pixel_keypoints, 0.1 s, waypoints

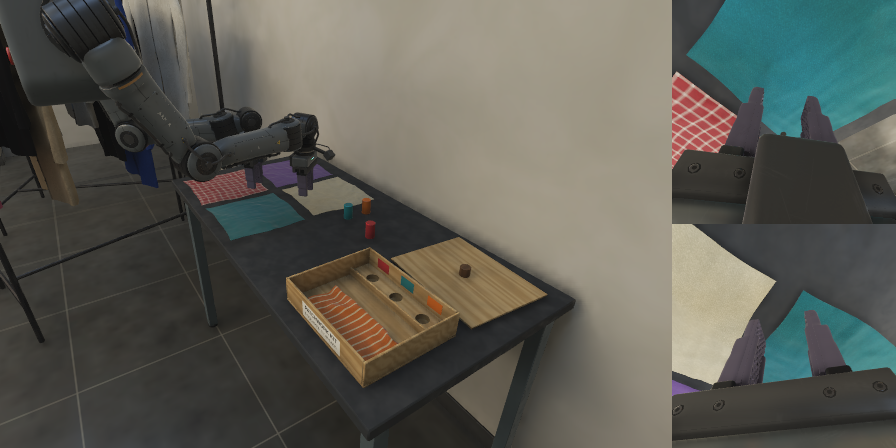R -97 -112 1323, -1 87 49, -29 47 -83, 40. L -271 -141 1370, 0 88 48, -29 46 -84, 40. Base. Camera 1402, 1 -88 -48

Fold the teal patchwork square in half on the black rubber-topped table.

R457396490463444489454454491 L411384506410441507420431505 B500500500
